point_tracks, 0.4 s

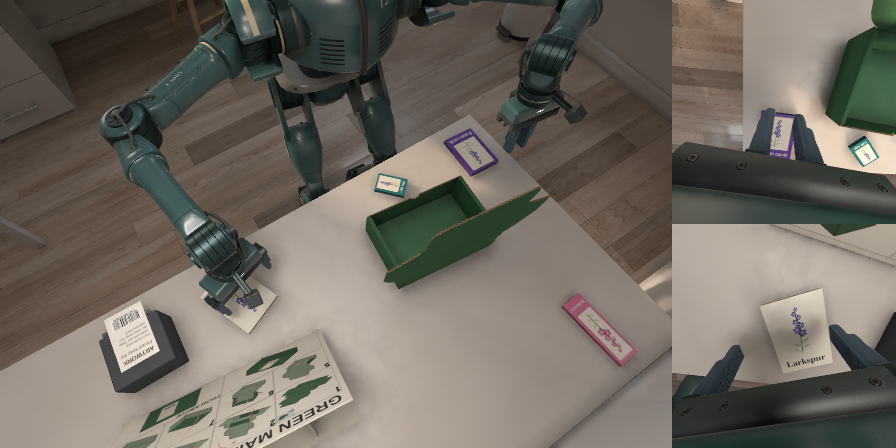R -183 127 778, 5 45 89, -60 73 -33, 110. L 391 -175 831, 9 56 82, -91 38 -15, 24. Base. Camera 836, -2 -42 -91
0: (227.7, 264.9, 0.671)
1: (266.4, 261.1, 0.800)
2: (223.4, 311.2, 0.757)
10: (532.9, 97.0, 0.733)
11: (506.0, 146.2, 0.828)
12: (523.0, 139.2, 0.835)
base: (0.000, 0.000, 0.000)

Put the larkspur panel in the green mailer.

0: (216.1, 271.0, 0.669)
1: (254.3, 264.2, 0.800)
2: (212.6, 316.1, 0.755)
10: (532.8, 97.1, 0.733)
11: (506.0, 146.4, 0.828)
12: (522.9, 139.3, 0.835)
